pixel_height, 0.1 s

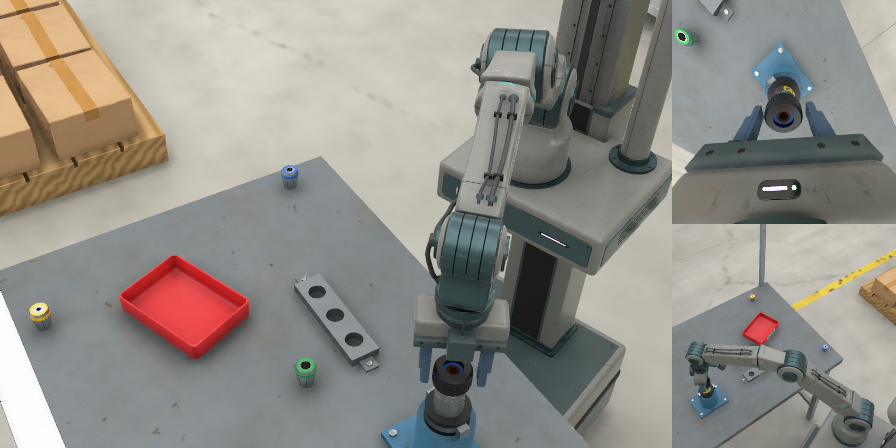R 151 903 712, 0 100 0, 100 0 -9, 61. Base. Camera 1096, 0 67 74, 100 0 0

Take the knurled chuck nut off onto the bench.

R452372193500558500500 B500500500
